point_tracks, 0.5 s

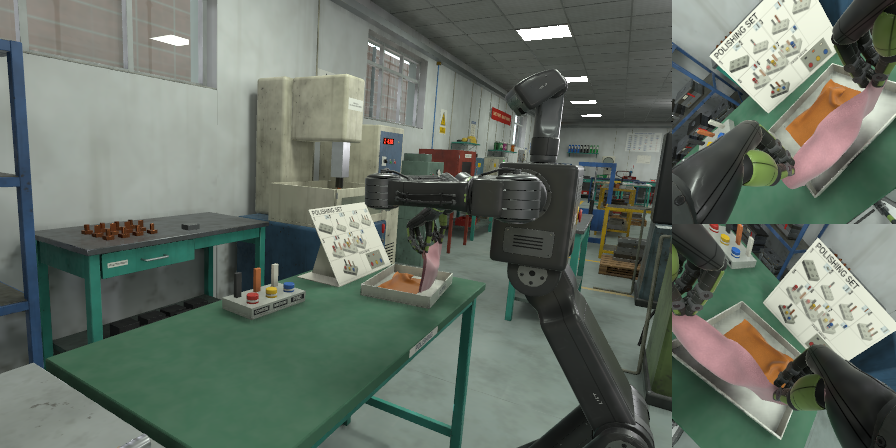R 368 57 1557, 9 99 8, -94 5 34, 0, tips 15 39 126, 22 54 127, 3 52 127, -12 47 122, -28 49 110. L 282 79 1393, 9 99 9, 77 -1 -64, 0, tips 16 -40 126, 21 -49 125, 4 -51 127, -13 -47 122, -28 -49 109. Base. Camera 472, 5 -99 -16
0: (434.6, 205.7, 1.548)
1: (439.7, 238.7, 1.554)
2: (434.1, 238.9, 1.561)
3: (0.015, 0.039, 0.126)
4: (0.022, 0.054, 0.127)
5: (0.003, 0.052, 0.127)
6: (-0.012, 0.047, 0.122)
7: (-0.028, 0.049, 0.110)
10: (419.6, 210.6, 1.382)
11: (425.2, 247.6, 1.386)
12: (419.6, 247.5, 1.399)
13: (0.016, -0.040, 0.126)
14: (0.021, -0.049, 0.125)
15: (0.004, -0.051, 0.127)
16: (-0.013, -0.047, 0.122)
17: (-0.028, -0.049, 0.109)
base: (0.000, 0.000, 0.000)

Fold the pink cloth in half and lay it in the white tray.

0: (430.9, 217.4, 1.599)
1: (435.5, 249.3, 1.606)
2: (430.0, 249.4, 1.613)
3: (0.016, 0.057, 0.120)
4: (0.020, 0.043, 0.123)
5: (0.004, 0.044, 0.123)
6: (-0.012, 0.046, 0.122)
10: (417.1, 223.7, 1.432)
11: (422.0, 259.4, 1.438)
12: (416.7, 259.1, 1.451)
13: (0.016, -0.058, 0.119)
14: (0.020, -0.040, 0.121)
15: (0.004, -0.044, 0.124)
